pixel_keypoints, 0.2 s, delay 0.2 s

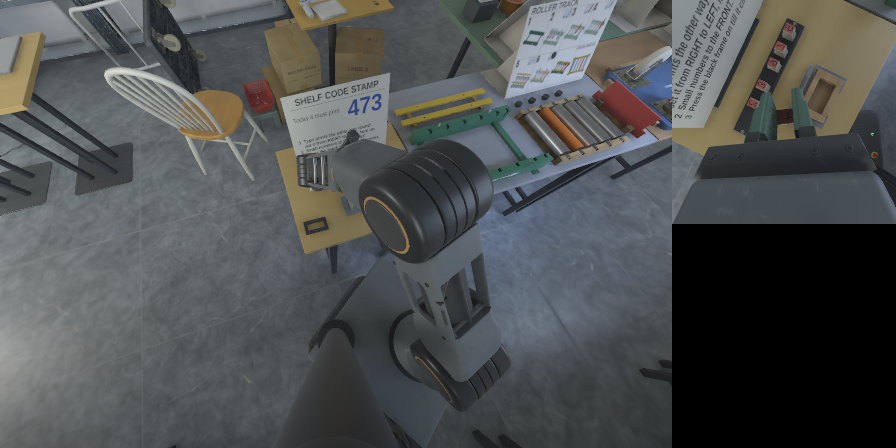R 36 -165 679, 49 -22 84, 79 53 -32, 21. Base. Camera 1525, 0 -37 -93

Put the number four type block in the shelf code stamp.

R489418531519421493523432490 B500500500
